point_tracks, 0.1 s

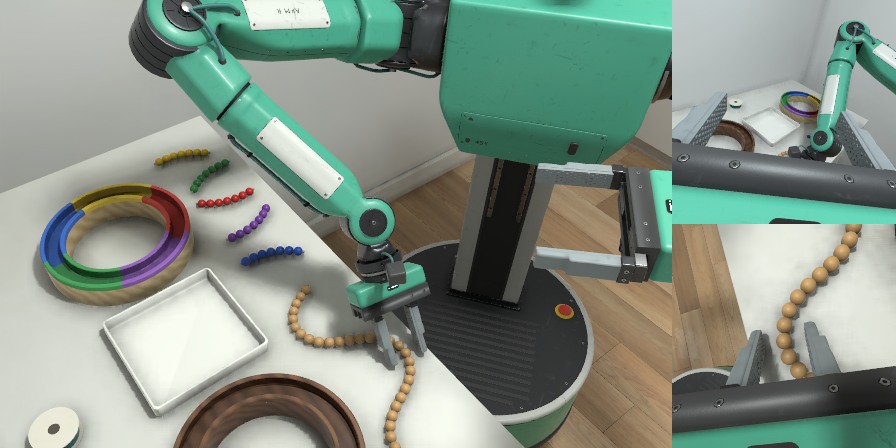R 104 190 965, 29 94 17, -89 33 -31, 40. L 211 -11 639, -97 -10 22, 23 -71 67, 110. Camera 835, -1 -71 -71
0: (382.4, 275.0, 0.945)
1: (421.3, 341.3, 0.974)
2: (386.9, 356.9, 0.955)
10: (677.7, 225.0, 0.613)
11: (547.2, 169.8, 0.682)
12: (546.7, 261.0, 0.595)

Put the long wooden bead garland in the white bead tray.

0: (382.1, 274.9, 0.944)
1: (409.9, 346.3, 0.968)
2: (398.2, 351.6, 0.961)
10: (677.5, 225.2, 0.613)
11: (547.1, 170.0, 0.682)
12: (546.6, 261.2, 0.595)
